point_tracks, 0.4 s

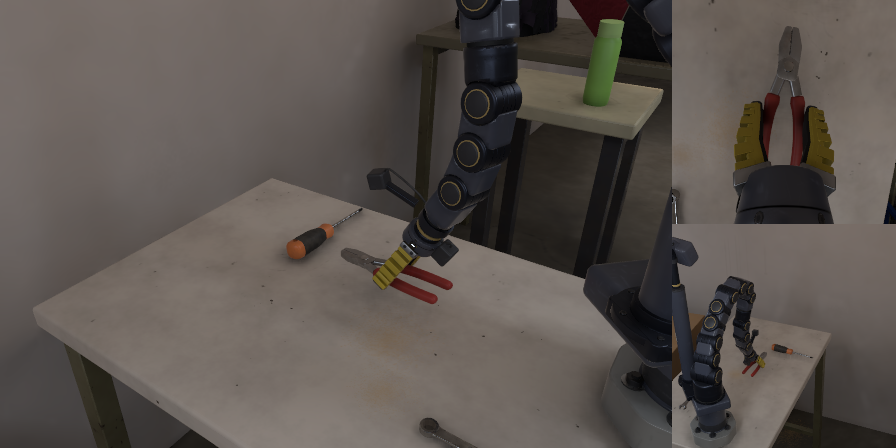R 86 61 824, -39 59 71, 62 -40 67, 44. Camera 526, -1 -87 -50
0: (439.9, 214.8, 0.739)
1: (383.2, 276.9, 0.802)
2: (408.3, 256.4, 0.845)

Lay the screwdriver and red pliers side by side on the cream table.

0: (439.1, 237.6, 0.756)
1: (385.3, 296.7, 0.819)
2: (404.7, 277.9, 0.858)
